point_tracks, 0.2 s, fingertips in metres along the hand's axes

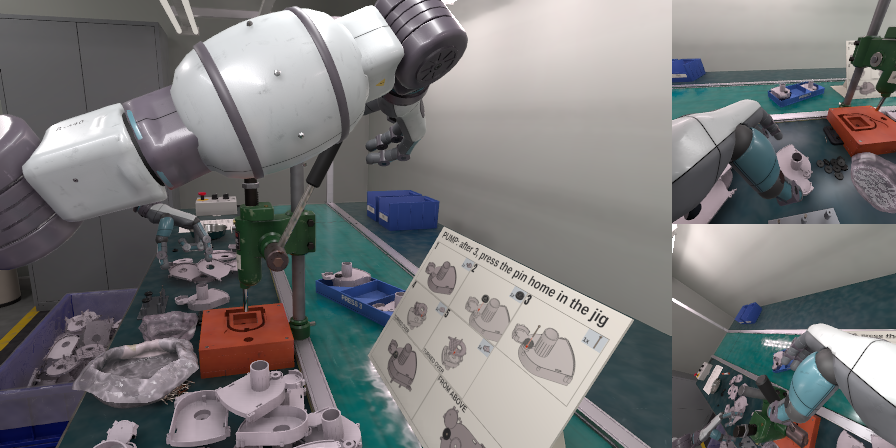R 30 -137 701, -65 26 72, 76 23 61, 72, tips 22 12 153, 30 104 155, 6 105 155. L -389 91 1142, 24 94 -26, -93 14 -35, 60, tips 21 -3 154, 22 -112 155, 9 -54 93. Base. Camera 1231, 1 -97 -23
0: (411.8, 103.8, 0.615)
1: (331.8, 127.5, 0.673)
2: (374.3, 147.3, 0.729)
3 thumb: (0.022, 0.012, 0.153)
4 index: (0.030, 0.104, 0.155)
5 middle: (0.006, 0.105, 0.155)
10: (179.3, 215.1, 1.174)
11: (169.8, 260.4, 1.129)
12: (201.7, 255.3, 1.156)
13 thumb: (0.021, -0.003, 0.154)
14 index: (0.022, -0.112, 0.155)
15 middle: (0.009, -0.054, 0.093)
base: (0.000, 0.000, 0.000)

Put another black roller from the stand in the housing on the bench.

0: (411.8, 103.8, 0.615)
1: (331.8, 127.4, 0.673)
2: (374.4, 147.3, 0.729)
10: (175.9, 213.8, 1.167)
11: (167.1, 259.7, 1.133)
12: (193.8, 256.0, 1.149)
13 thumb: (0.021, -0.013, 0.154)
14 index: (0.022, -0.102, 0.155)
